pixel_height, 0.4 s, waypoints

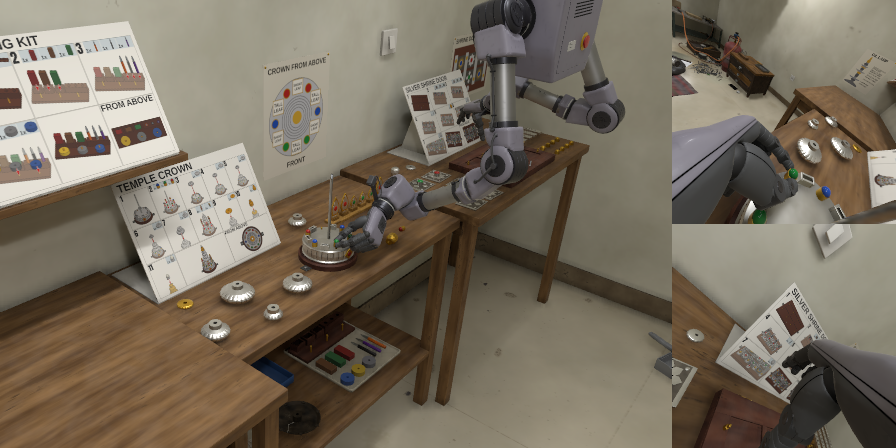R 510 700 2161, 14 92 37, -52 -25 82, 96, tips 15 -12 123, 26 105 124, 5 106 125, -16 106 122, -40 102 103. L 51 814 1494, -86 50 -10, -22 -19 96, 3, tips 15 -32 124, 21 -57 126, 5 -45 65, -12 -42 58, -28 -39 53. Base. Camera 888, 2 45 89, 100 -5 0

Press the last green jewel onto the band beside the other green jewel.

R471128188t500500500 L339245066500500500497t502494499i499506498m500500500r500500500l500500500 B500500500
